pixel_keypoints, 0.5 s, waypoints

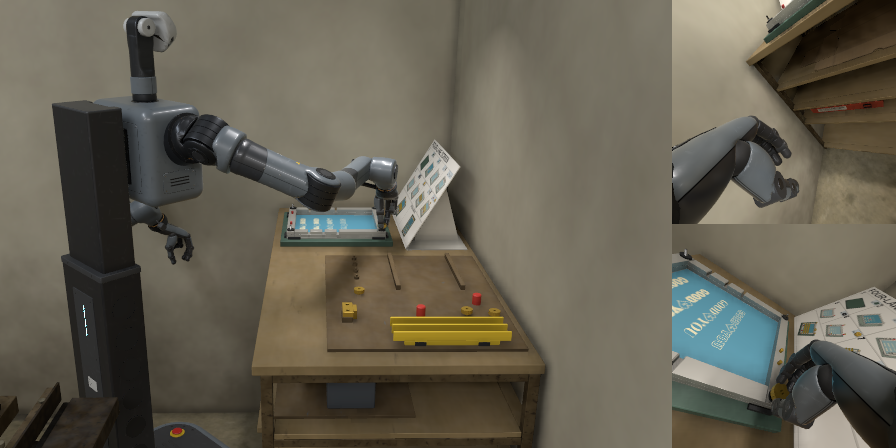R 144 -4 2093, -2 95 32, 24 -30 92, 18, tips 17 30 123, 25 65 124, 6 62 125, -14 43 56. L -520 114 2230, -1 95 31, -69 22 -69, 30, tips 17 -24 124, 26 -70 125, 6 -70 125, -13 -41 66. Base. Camera 1597, 1 -95 -31

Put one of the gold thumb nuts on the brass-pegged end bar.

R544442501541498507547497495t501512497i499493498m500495498r500499500 L342499500337553499351546502t500500500i500501500m500500500r500500499 B500500500
